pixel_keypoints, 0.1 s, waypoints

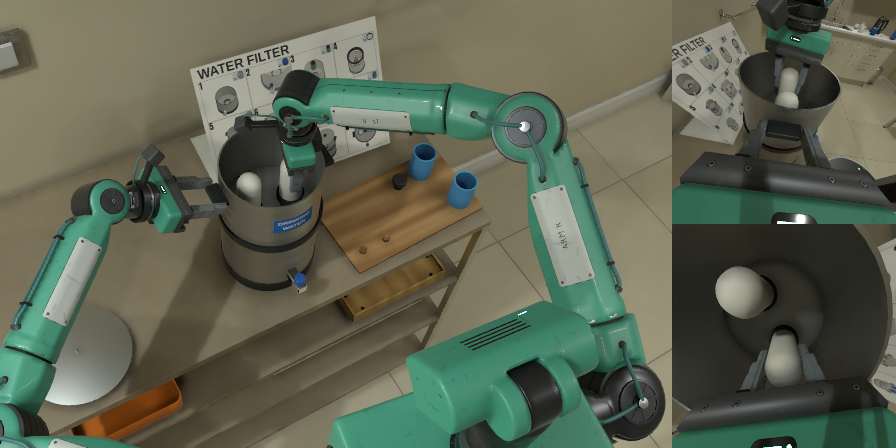R -81 -92 1402, -10 54 84, -26 -83 50, 44. L -217 -49 1321, 72 -9 69, 50 75 -43, 50. Base. Camera 1374, 10 -54 -84

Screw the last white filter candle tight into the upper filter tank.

R459362498459441500452407497 L316462500383476502368438499 B500500500
